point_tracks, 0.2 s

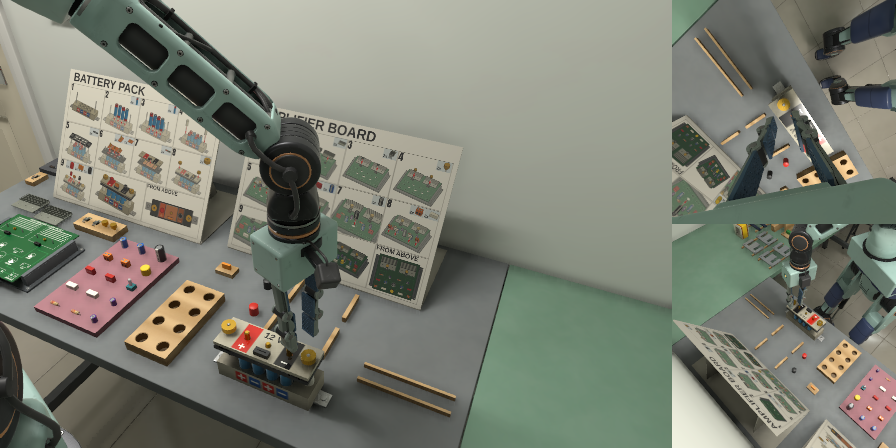R -52 150 721, -1 80 60, -69 43 -58, 28. Base. Camera 675, 2 -80 -59
0: (295.4, 264.8, 0.650)
1: (310.9, 319.0, 0.735)
2: (286.0, 337.5, 0.707)
base: (0.000, 0.000, 0.000)

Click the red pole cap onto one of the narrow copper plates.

0: (278.1, 243.7, 0.681)
1: (294.8, 297.4, 0.767)
2: (270.5, 315.5, 0.737)
